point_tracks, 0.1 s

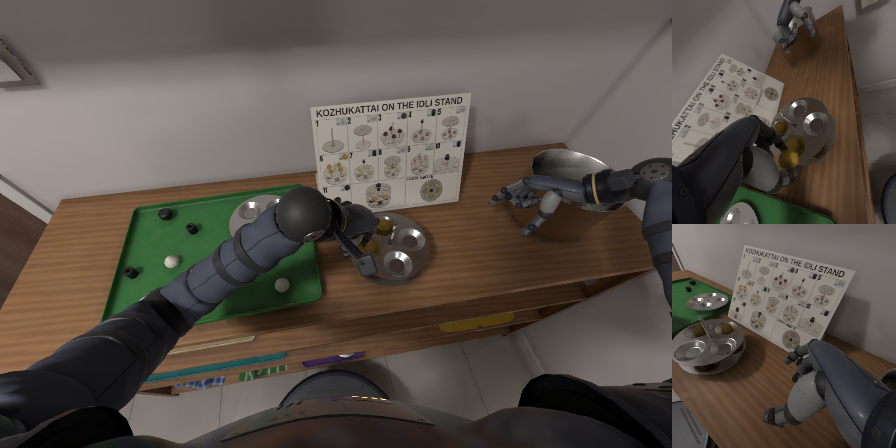R 393 -20 610, -45 67 59, -43 -74 51, 52, tips 15 1 125, 15 92 126, 6 44 74, -10 40 66, -21 39 60. L 43 49 549, 0 57 82, -73 56 -40, 14, tips 14 -26 124, 15 -65 125, 7 -45 65, -10 -42 57, -22 -41 52. Base. Head -3 55. Camera 641, 0 -57 -82
0: (557.5, 173.0, 0.539)
1: (520.5, 226.2, 0.591)
2: (496.3, 203.3, 0.628)
3: (0.015, 0.001, 0.125)
4: (0.015, 0.092, 0.126)
5: (0.006, 0.044, 0.074)
6: (-0.010, 0.040, 0.066)
7: (-0.021, 0.039, 0.060)
10: (361.0, 211.2, 0.451)
11: (350.4, 252.0, 0.542)
12: (362.0, 241.9, 0.556)
13: (0.014, -0.026, 0.124)
14: (0.015, -0.065, 0.125)
15: (0.007, -0.045, 0.065)
16: (-0.010, -0.042, 0.057)
17: (-0.022, -0.041, 0.052)
base: (0.000, 0.000, 0.000)
head: (-0.060, 0.960)

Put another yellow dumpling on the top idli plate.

0: (557.4, 172.9, 0.539)
1: (520.5, 226.1, 0.591)
2: (496.2, 203.1, 0.628)
5: (0.006, 0.044, 0.075)
10: (390.8, 205.5, 0.452)
11: (377.6, 245.3, 0.546)
12: (383.8, 239.2, 0.554)
13: (0.015, -0.033, 0.123)
14: (0.016, -0.058, 0.123)
16: (-0.011, -0.042, 0.058)
17: (-0.021, -0.041, 0.053)
